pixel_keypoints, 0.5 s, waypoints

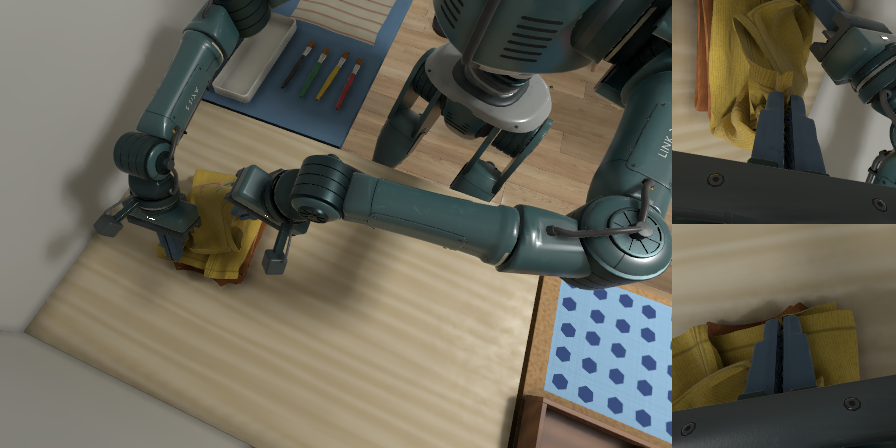R -302 52 633, -12 72 69, -94 -30 14, 2. L -149 -20 539, -64 9 76, -70 -47 -54, 3. Base. Camera 684, 1 -38 -93

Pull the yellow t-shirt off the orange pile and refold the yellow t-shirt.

R327466509351542507343539505 L445463500401475502411484497 B500500500
